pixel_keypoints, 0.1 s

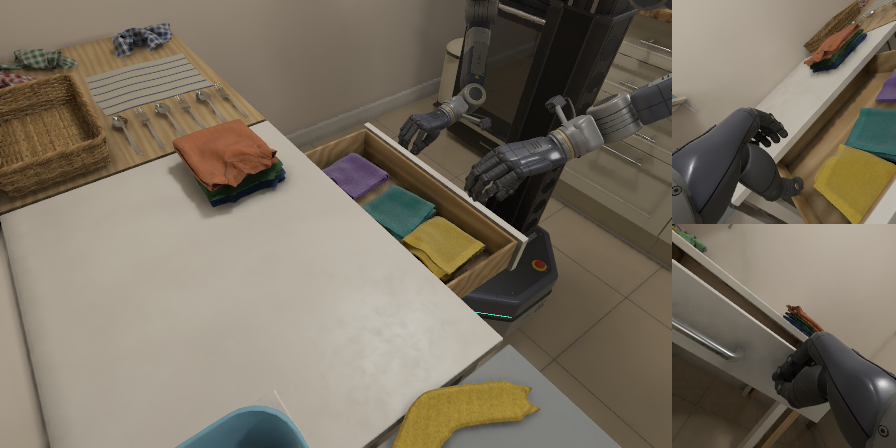R 200 -188 1173, -52 80 29, -64 -14 -76, 0, tips 13 40 123, 22 48 125, 4 50 125, -12 51 122, -28 53 109. L 286 -63 827, -39 70 60, 90 16 40, 60, tips 15 -9 124, 21 -84 125, 4 -84 125, -13 -85 122, -27 -87 109. Base. Camera 1415, 0 -70 -71

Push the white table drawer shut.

R599337500574396500571393500t500503499i500502500m500500500r500501500l500501500 L692372494666455495634442494t500500500i500500500m500500500r500500500l500500500 B500500500
